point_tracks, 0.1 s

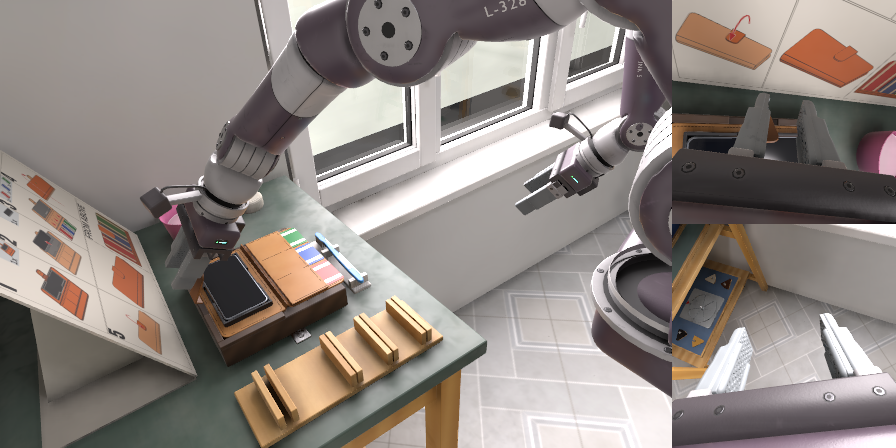R 378 -55 911, -52 45 73, 49 -55 68, 69. L -222 67 667, -52 72 46, -43 -69 58, 30. Base. Camera 499, -12 -82 -56
0: (583.9, 161.5, 0.824)
1: (523.5, 206.9, 0.881)
2: (532.8, 183.7, 0.941)
10: (213.7, 208.4, 0.612)
11: (175.6, 257.0, 0.681)
12: (184.1, 283.0, 0.653)
base: (0.000, 0.000, 0.000)

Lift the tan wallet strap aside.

0: (584.4, 161.4, 0.823)
1: (523.8, 206.9, 0.880)
2: (533.2, 183.6, 0.941)
10: (218.3, 204.7, 0.615)
11: (185.7, 261.0, 0.681)
12: (188.8, 278.0, 0.657)
